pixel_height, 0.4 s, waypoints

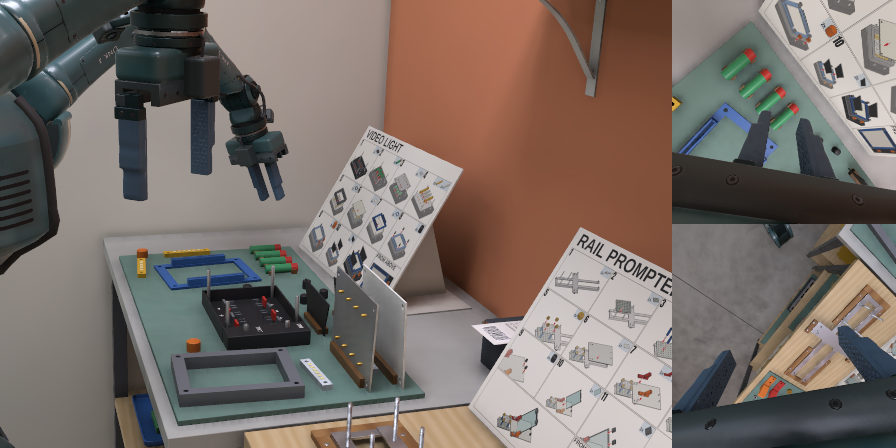R -149 210 882, 0 100 0, 36 0 93, 110. L -107 460 1800, 31 94 11, 81 -20 -55, 28. Base. Camera 620, 1 28 96, 100 -4 0

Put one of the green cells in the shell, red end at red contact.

R169172409500500500500 L264214095524555499500 B500500500
